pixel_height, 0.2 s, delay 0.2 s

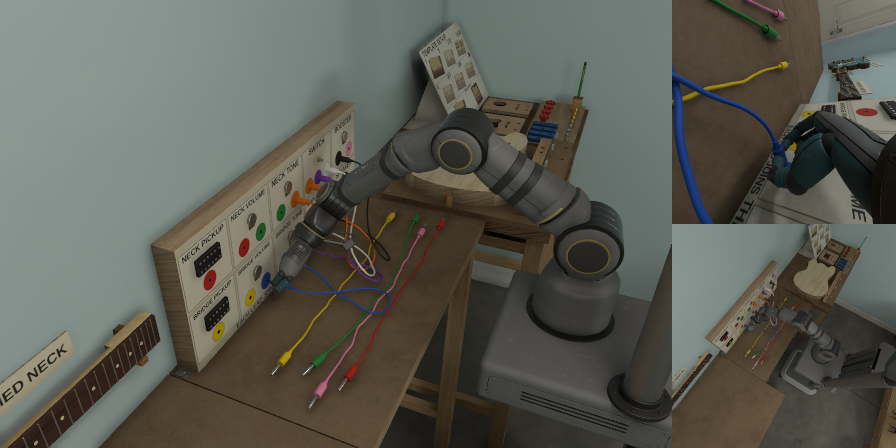R -132 758 959, -47 86 21, -40 0 -92, 4, tips 15 26 91, 16 47 93, 6 38 53. Base. Camera 797, -1 53 84, 100 2 0

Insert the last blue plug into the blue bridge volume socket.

R273285037499500500496t503526482i505476480m500500500
